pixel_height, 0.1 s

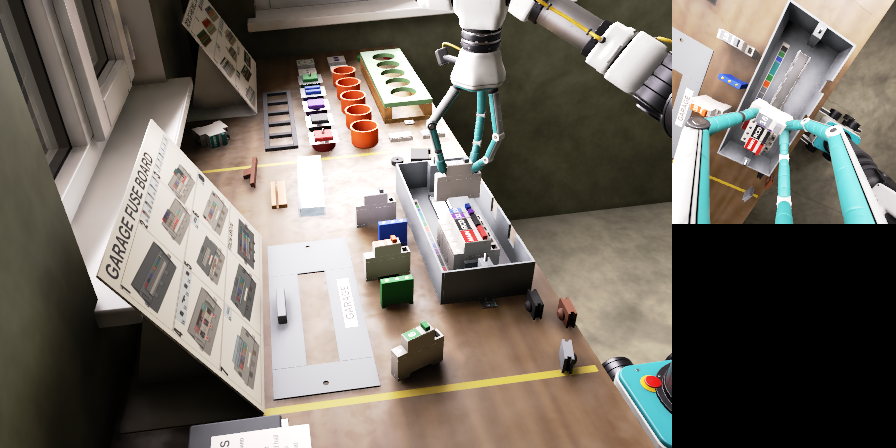R 204 513 927, 0 100 0, 99 0 11, 29, tips 0 -49 200, 6 4 200, -6 4 200. Base. Camera 666, -3 56 83, 100 6 0

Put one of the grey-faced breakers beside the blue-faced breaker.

R470181115501500499485t500513499i496490497m505491497 B500500500
